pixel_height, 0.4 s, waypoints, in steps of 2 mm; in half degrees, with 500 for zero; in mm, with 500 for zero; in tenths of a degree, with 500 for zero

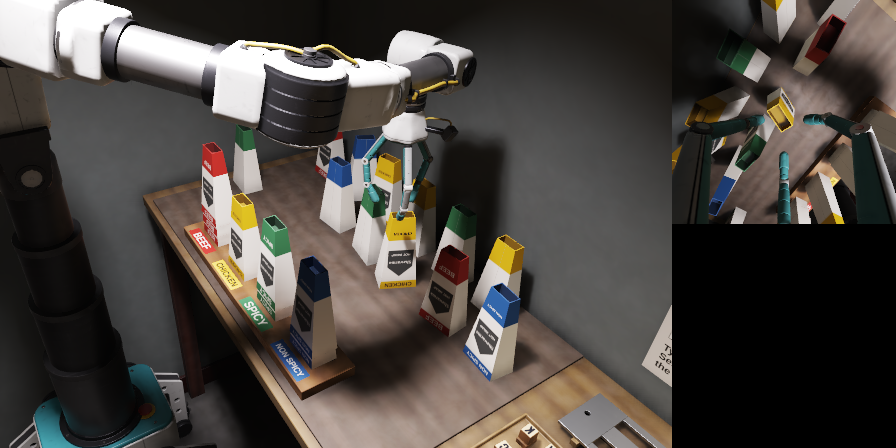R 138 613 945, -1 100 -1, -81 -1 -59, 68, tips 0 -41 199, 35 20 200, -35 20 199. Base. Camera 1616, 2 58 82, 100 -3 0

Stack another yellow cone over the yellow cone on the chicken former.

R402204497501497499500t500500500i500500500m500499500 B500500500
